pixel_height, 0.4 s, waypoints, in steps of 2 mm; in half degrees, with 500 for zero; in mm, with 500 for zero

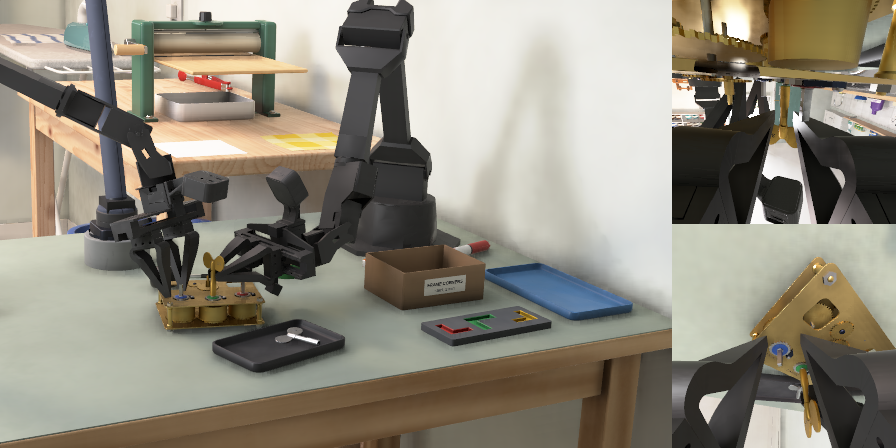R -194 459 1411, 26 95 -15, 50 0 87, 30. L -135 436 1410, -76 12 -64, 64 -1 -77, 17. Camera 1248, 1 25 97, 100 -4 0

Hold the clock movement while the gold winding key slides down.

L219270406500500500515
